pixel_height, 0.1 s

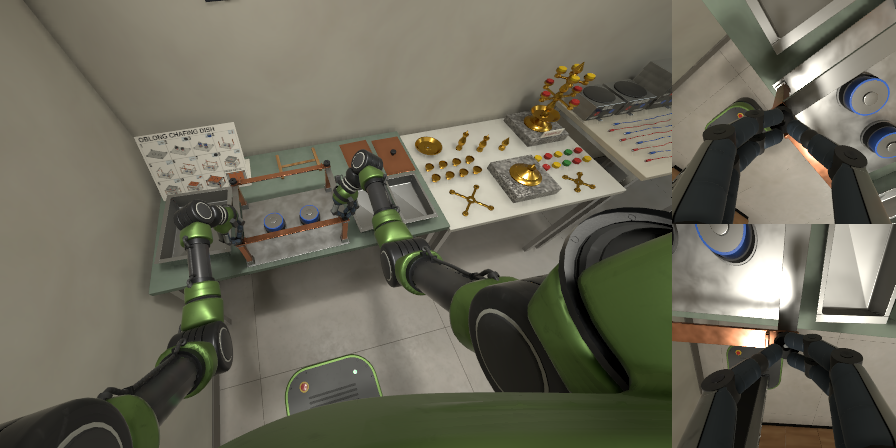R 32 812 557, 0 100 1, 90 -1 43, 3, tips 0 -10 145, 12 9 146, -12 10 146. L -349 813 456, -1 100 0, 44 0 90, 3, tips 0 12 145, 12 -9 145, -12 -8 145. Base. Camera 1027, 0 85 53, 100 0 0

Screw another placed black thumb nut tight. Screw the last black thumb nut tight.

R343213209499571501502t500500501i500501501m500500501 L237237208500557499501t500499500i500499502m500498501 B500500500
